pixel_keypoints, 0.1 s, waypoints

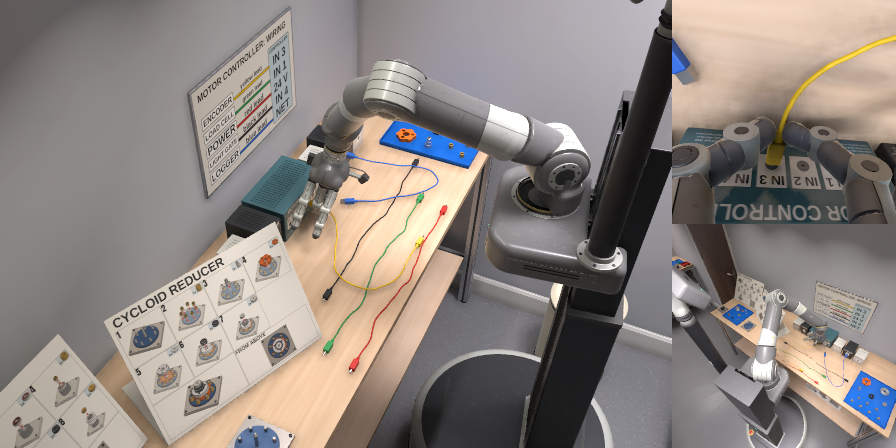R -41 -49 1971, -21 72 66, -33 58 -74, 4, tips 0 -19 174, 30 115 164, 0 8 174, -30 114 166. Camera 1346, -1 -74 -68

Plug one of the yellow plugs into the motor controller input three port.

R492421500485469498482474501t500519492i500494505m500478488r500495504
